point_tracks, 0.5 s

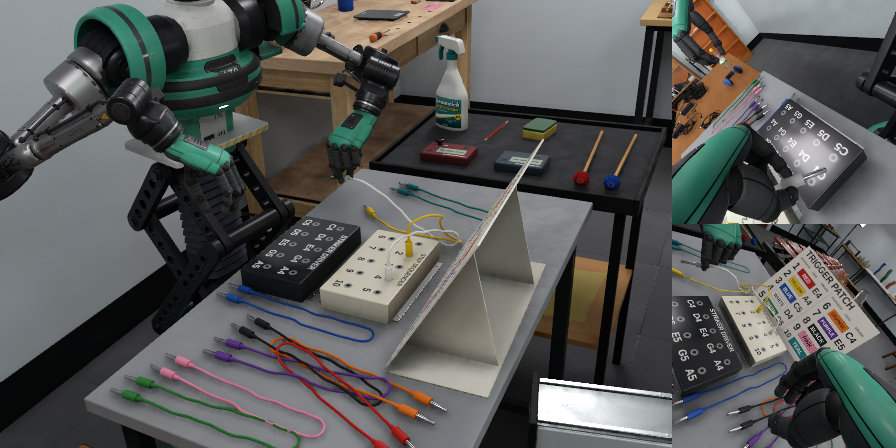R -202 -33 1198, 6 88 47, 100 -9 2, 18, tips 15 30 124, 21 63 125, 4 63 125, -12 64 122, -27 66 109. L 18 -101 1483, 4 88 47, 69 -37 62, 2, tips 14 -34 124, 16 -57 125, 6 -45 63, -10 -43 56, -22 -42 51. Base. Camera 1550, -7 -89 -46
0: (204.7, 136.7, 1.143)
1: (204.0, 204.5, 1.198)
2: (226.6, 202.6, 1.199)
3: (0.015, 0.030, 0.124)
4: (0.021, 0.063, 0.125)
5: (0.004, 0.063, 0.125)
6: (-0.012, 0.064, 0.122)
7: (-0.027, 0.066, 0.109)
10: (341.4, 120.0, 1.426)
11: (347.2, 172.8, 1.490)
12: (339.9, 176.3, 1.476)
13: (0.014, -0.034, 0.124)
14: (0.016, -0.057, 0.125)
15: (0.006, -0.045, 0.063)
16: (-0.010, -0.043, 0.056)
17: (-0.022, -0.042, 0.051)
base: (0.000, 0.000, 0.000)

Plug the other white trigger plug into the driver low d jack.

10: (321.6, 120.4, 1.430)
11: (339.7, 176.3, 1.462)
12: (332.0, 179.1, 1.452)
13: (0.016, -0.050, 0.119)
14: (0.018, -0.043, 0.120)
15: (0.006, -0.045, 0.062)
17: (-0.021, -0.042, 0.051)
